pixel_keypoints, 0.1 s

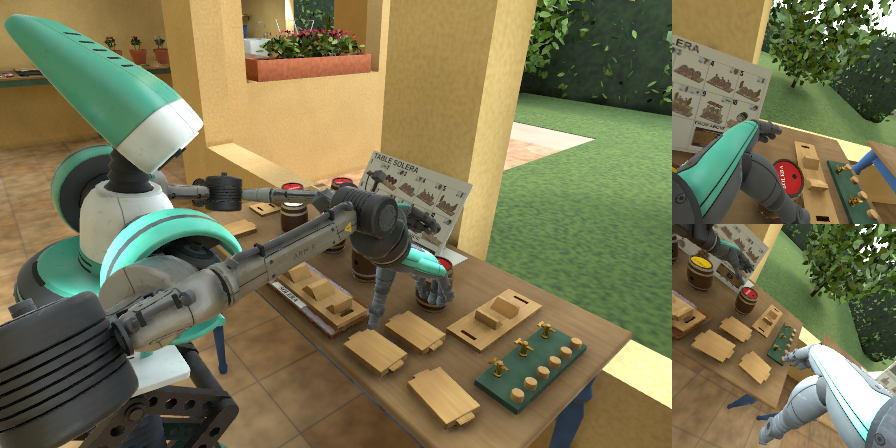R 101 127 665, -2 90 44, 78 -26 57, 96, tips 15 -12 123, 21 106 124, 4 106 125, -13 107 122, -28 104 102. L 225 30 1099, 68 71 -19, -58 36 -74, 96, tips 15 18 119, 21 -112 121, 4 -112 122, -13 -113 118, -28 -110 98. Base. Camera 712, 2 -90 -44

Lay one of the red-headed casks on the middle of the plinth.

R571519500 L555476512580536509598511510t500501500i500500500m500500500r500500500l500499500
